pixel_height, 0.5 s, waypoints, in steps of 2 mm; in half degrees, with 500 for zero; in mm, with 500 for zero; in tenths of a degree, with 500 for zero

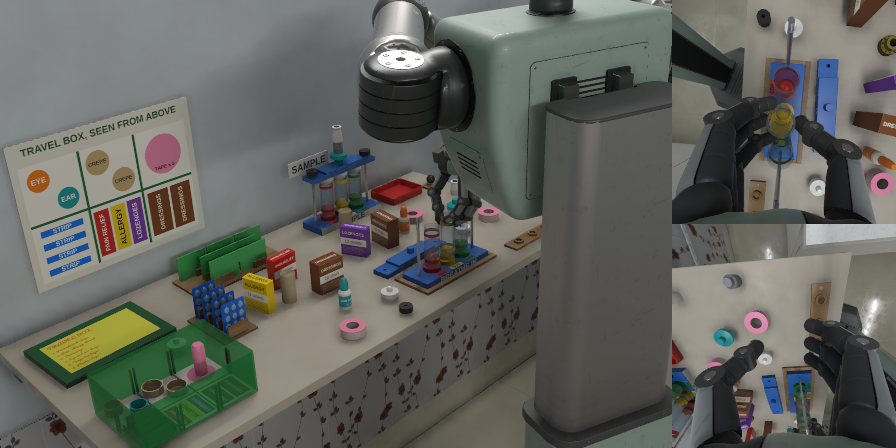R 356 720 1770, -1 100 0, 68 1 -74, 47, tips 0 -33 145, 23 31 146, 0 31 147, -23 31 146. L 183 734 1574, -28 91 -31, -69 4 73, 27, tips 0 20 144, 23 -17 145, 0 -24 146, -23 -14 145. Base. Camera 1759, -3 42 91, 100 6 0

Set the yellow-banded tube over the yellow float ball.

R513169519500500500501t500500500i500500500m500500500r500500500 L447218510500500500486t500492498i500500500m500511497r500499500 B500500500
